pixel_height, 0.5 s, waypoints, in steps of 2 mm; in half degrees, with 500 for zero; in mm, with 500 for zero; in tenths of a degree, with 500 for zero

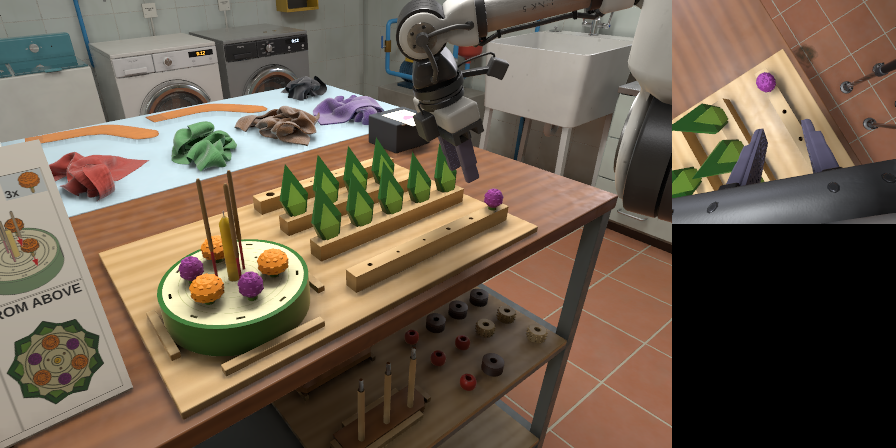R 189 295 686, 36 93 11, 29 0 -96, 40. Base. Camera 1273, -2 50 87, 100 3 0

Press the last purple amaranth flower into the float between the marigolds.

R487178470500522500500 B500500500
